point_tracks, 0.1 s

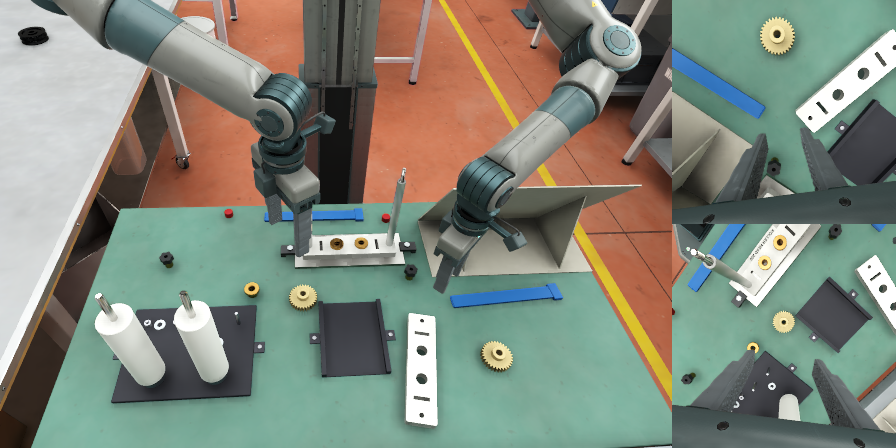R -85 15 766, -4 66 75, 59 62 -52, 80. L 228 110 875, -4 67 74, -66 54 -52, 46. Base. Camera 1602, 4 -67 -74
0: (284.2, 182.3, 0.676)
1: (273.2, 214.4, 0.792)
2: (302.6, 249.7, 0.740)
10: (461.7, 239.1, 0.786)
11: (438.1, 286.6, 0.858)
12: (454.7, 267.1, 0.893)
base: (0.000, 0.000, 0.000)

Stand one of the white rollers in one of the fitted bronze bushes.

0: (250.6, 187.8, 0.619)
1: (245.6, 221.3, 0.735)
2: (272.0, 261.4, 0.681)
10: (461.8, 239.1, 0.786)
11: (438.1, 286.6, 0.858)
12: (454.8, 267.2, 0.893)
